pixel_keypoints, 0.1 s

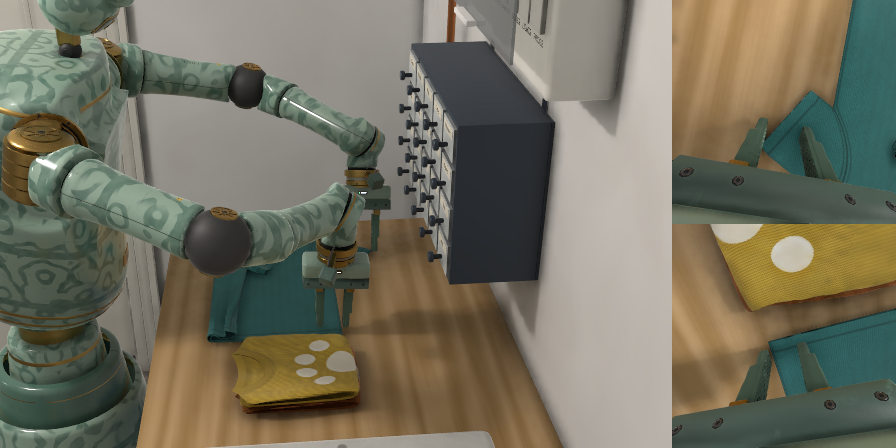R -5 164 1545, -5 89 45, -100 -1 -8, 33. L 51 42 1782, 0 100 9, -100 0 -7, 40. Base. Camera 1631, -1 -89 -46

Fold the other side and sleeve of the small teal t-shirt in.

R499554502511644502481644502 L525445501509534501539534501 B500500500
